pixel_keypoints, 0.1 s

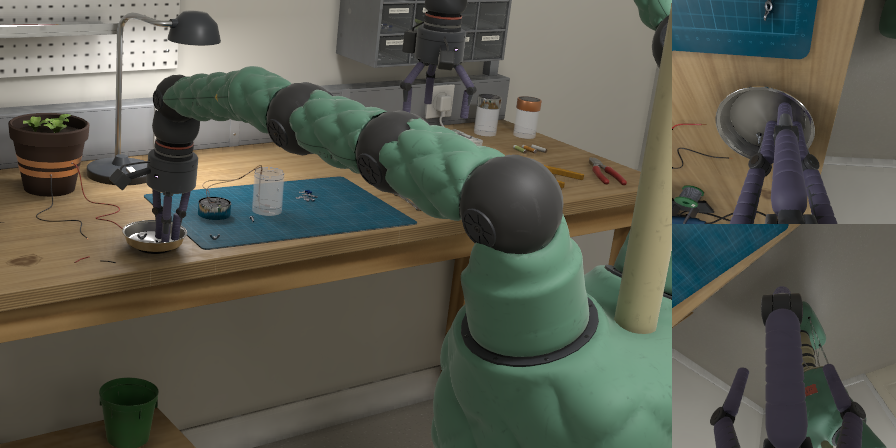R 168 -194 1938, -8 94 34, 83 -13 55, 102. L -289 18 1903, -14 91 40, 86 31 -41, 18. Camera 719, 8 -94 -34

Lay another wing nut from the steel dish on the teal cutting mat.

R603230500 L337418500336517502327512498
